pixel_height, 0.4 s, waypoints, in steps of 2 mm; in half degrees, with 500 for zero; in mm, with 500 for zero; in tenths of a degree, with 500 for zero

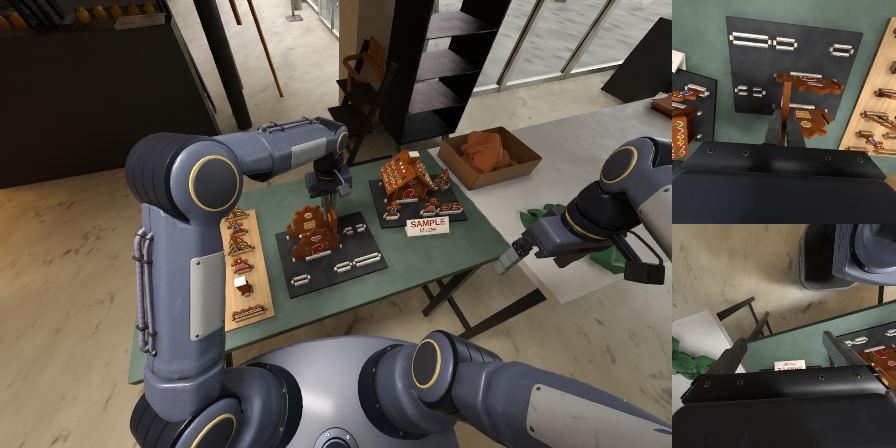R 361 418 214, 0 100 0, -99 0 -12, 110. L -19 542 458, 0 100 -1, -94 0 -33, 7. Base. Camera 1537, 0 81 59, 100 0 0

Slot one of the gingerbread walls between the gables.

R531263559 L328217470500500500493 B500500500
